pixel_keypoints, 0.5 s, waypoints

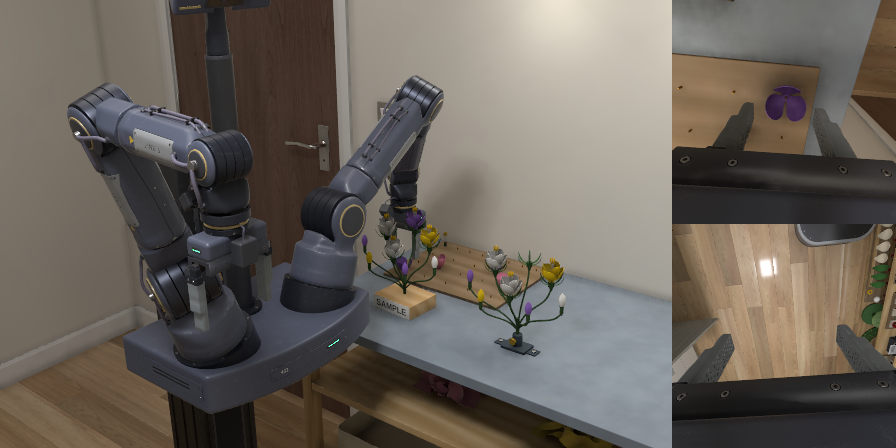R -147 119 1255, 4 93 36, 67 -29 68, 110. L 182 73 2308, 5 93 36, -75 -20 63, 63. Base. Camera 973, -4 -93 -36

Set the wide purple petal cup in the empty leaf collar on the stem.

R391506500 L566488504557546502578555506 B500500500
